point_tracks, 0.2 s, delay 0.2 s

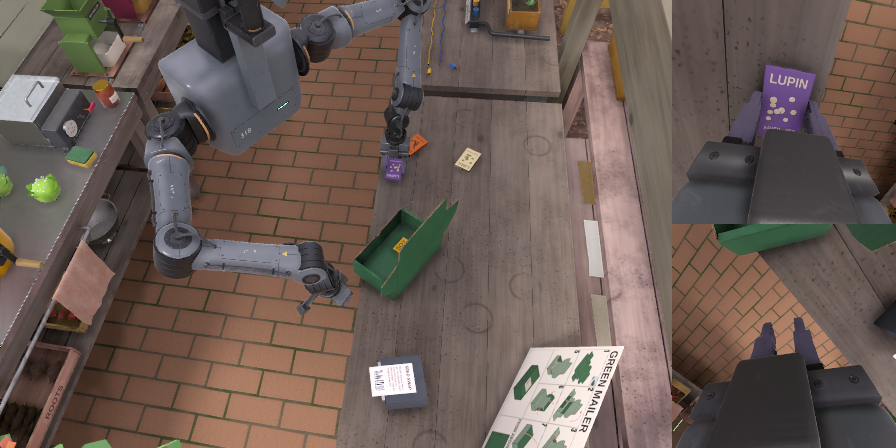R 15 199 1384, 26 34 91, 74 53 -41, 26. L 203 -197 1736, 6 66 75, -97 -13 19, 54. Base. Camera 1408, -9 -53 -85
0: (328.9, 285.1, 1.276)
1: (334.4, 290.1, 1.394)
2: (346.8, 299.8, 1.375)
10: (394.5, 138.9, 1.647)
11: (382.8, 165.1, 1.743)
12: (404.1, 167.3, 1.730)
base: (0.000, 0.000, 0.000)

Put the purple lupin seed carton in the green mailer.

0: (328.9, 285.1, 1.276)
1: (334.4, 290.0, 1.394)
2: (346.9, 299.8, 1.375)
10: (394.8, 131.0, 1.616)
11: (383.2, 158.1, 1.712)
12: (404.1, 160.3, 1.698)
